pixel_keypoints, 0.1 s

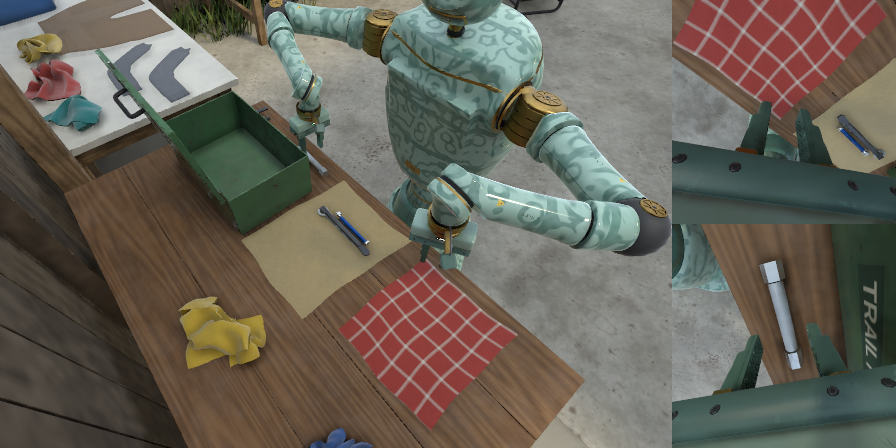R -74 -238 1160, 1 60 80, -81 48 -34, 50. L 200 71 767, 4 59 81, -93 -28 24, 28. Base. Camera 863, -2 -59 -81

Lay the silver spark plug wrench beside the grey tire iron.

R472342510 B500500500
